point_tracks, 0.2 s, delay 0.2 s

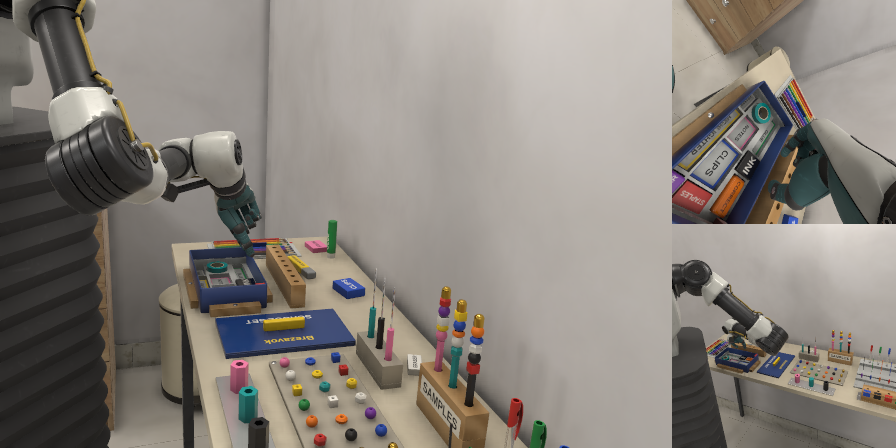R -171 45 1214, 37 89 28, -31 -17 94, 22, tips 15 21 124, 15 72 125, 6 43 74, -10 40 66, -22 39 59. Base. Camera 494, 5 -95 -29
0: (219.2, 190.0, 1.180)
1: (247.6, 248.5, 1.194)
2: (243.8, 244.2, 1.233)
3: (0.015, 0.021, 0.124)
4: (0.015, 0.072, 0.125)
5: (0.006, 0.043, 0.074)
6: (-0.010, 0.040, 0.066)
7: (-0.022, 0.039, 0.059)
base: (0.000, 0.000, 0.000)

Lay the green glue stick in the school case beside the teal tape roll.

0: (245.2, 187.3, 1.246)
1: (280.9, 236.7, 1.272)
2: (275.7, 231.8, 1.310)
4: (0.015, 0.073, 0.125)
5: (0.006, 0.044, 0.073)
7: (-0.021, 0.039, 0.060)
